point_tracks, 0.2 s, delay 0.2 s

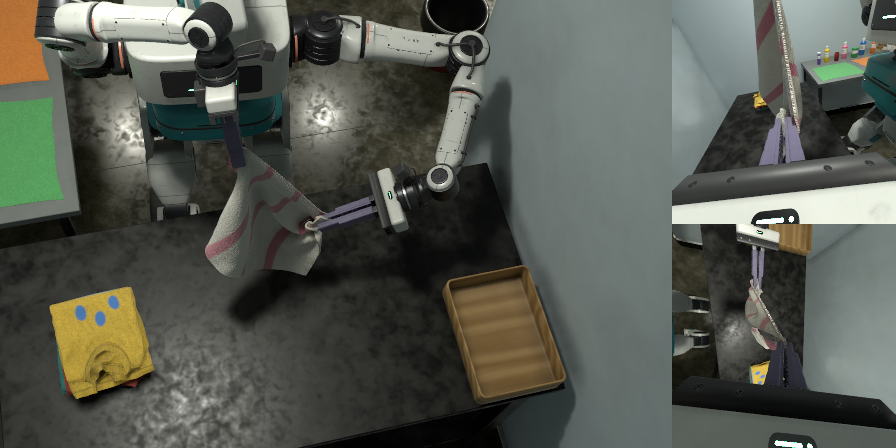R -172 -116 1535, 11 75 66, 9 65 -75, 3. L -25 -1 1817, -93 32 16, -22 -87 44, 5. Base. Camera 1882, 7 -43 -90
0: (224.1, 100.0, 1.456)
1: (236.9, 153.4, 1.544)
2: (237.0, 161.1, 1.527)
10: (377.3, 204.0, 1.797)
11: (321.7, 217.2, 1.822)
12: (324.3, 227.7, 1.811)
base: (0.000, 0.000, 0.000)

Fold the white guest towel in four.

0: (232.8, 95.0, 1.447)
1: (245.9, 149.6, 1.533)
2: (246.1, 156.3, 1.518)
10: (370.1, 208.9, 1.809)
11: (314.3, 220.9, 1.829)
12: (316.1, 229.3, 1.821)
